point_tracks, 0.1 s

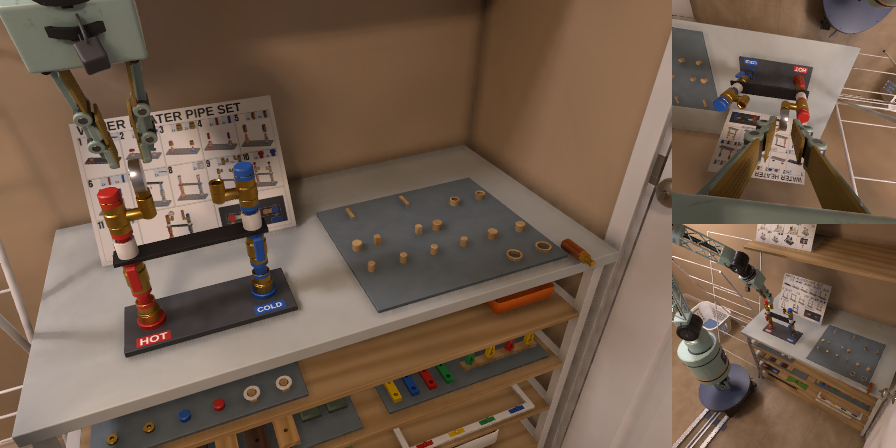R -288 -107 669, -10 55 83, -94 22 -26, 31. Base. Camera 623, -4 -83 -55
0: (99.0, 75.0, 0.569)
1: (144.5, 141.7, 0.675)
2: (105.7, 148.4, 0.662)
base: (0.000, 0.000, 0.000)

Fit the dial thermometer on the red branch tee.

0: (102.0, 78.5, 0.576)
1: (146.1, 144.8, 0.681)
2: (107.7, 151.5, 0.668)
